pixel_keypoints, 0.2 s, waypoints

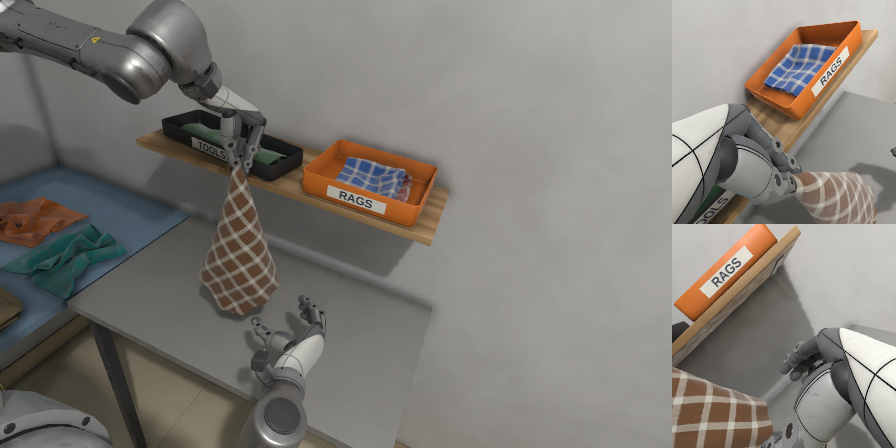R -102 165 703, -54 -36 76, 84 -21 50, 78, tips 11 4 134, 25 98 136, 7 98 135, -12 99 131. L -171 -103 674, -17 84 52, -69 28 -67, 0, tips 17 -43 135, 27 -52 135, 7 -54 137, -12 -51 132. Base. Camera 752, 13 -81 -57

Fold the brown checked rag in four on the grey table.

R480692507422648499466621500t500500500i500500500m500500500r500500500 L407312499399413502410413497t503476490i494512494m498510495 B500500500
